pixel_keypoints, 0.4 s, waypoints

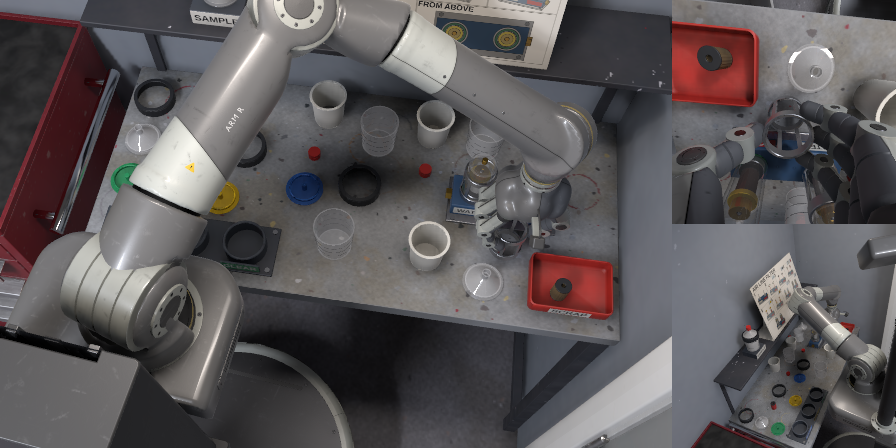R 304 7 1229, 1 44 90, -99 -10 6, 49, tips 0 -32 175, 30 25 176, 0 40 178, -30 25 177. Base. Camera 1199, -1 -44 -90

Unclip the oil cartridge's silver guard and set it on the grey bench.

R691460511691513511659508510t500508498i500497499m500493499r500497499 B500500500
